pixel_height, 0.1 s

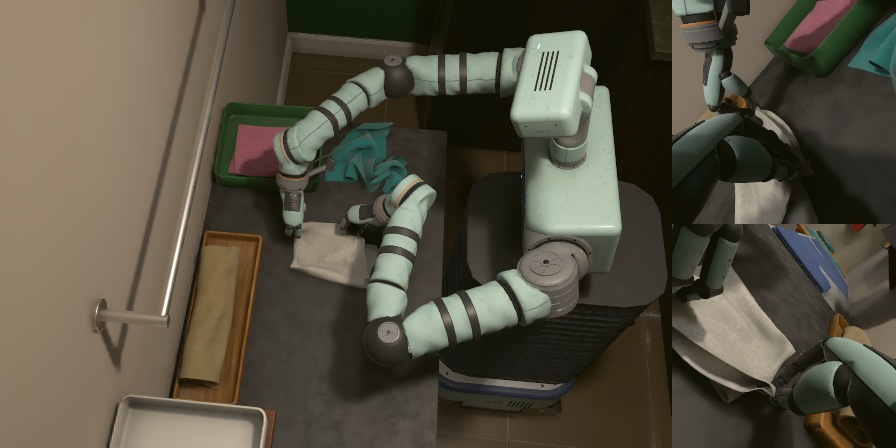R -66 1436 737, -4 100 0, -9 0 -100, 0, tips 13 38 104, 18 49 105, 3 35 104. L 74 1428 735, 1 100 0, 99 -1 -11, 0, tips 13 -39 105, 19 -50 106, 4 -51 106. Base. Camera 1471, 1 89 46, 100 -2 0

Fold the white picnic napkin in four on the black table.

R295229041500502501500t502515493i499491497m501497497 L360228050500502501500t502482493i498513495m500506498
